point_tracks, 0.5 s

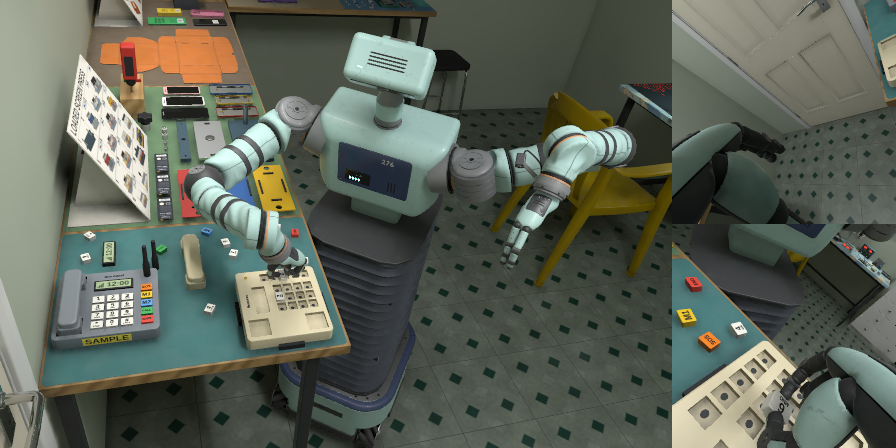R -115 116 1241, -32 68 67, 88 -5 47, 7, tips 15 25 91, 16 51 92, 6 38 53. L 339 45 1082, -12 79 61, 55 -46 70, 81, tips 13 10 103, 18 -89 104, 3 -90 105. Base. Camera 933, 11 -78 -61
0: (297.0, 240.3, 1.161)
1: (276.2, 277.2, 1.235)
2: (287.7, 276.0, 1.247)
3: (0.015, 0.025, 0.091)
4: (0.016, 0.051, 0.092)
5: (0.006, 0.038, 0.053)
10: (535.2, 195.2, 1.010)
11: (522.9, 234.3, 1.118)
12: (505.4, 260.4, 1.047)
13: (0.013, 0.010, 0.103)
14: (0.018, -0.089, 0.104)
15: (0.003, -0.090, 0.105)
base: (0.000, 0.000, 0.000)

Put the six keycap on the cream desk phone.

0: (300.9, 249.0, 1.180)
1: (282.5, 282.5, 1.261)
2: (291.2, 282.6, 1.268)
3: (0.017, 0.034, 0.087)
4: (0.017, 0.041, 0.087)
10: (535.1, 195.3, 1.009)
11: (522.8, 234.4, 1.117)
12: (505.3, 260.5, 1.047)
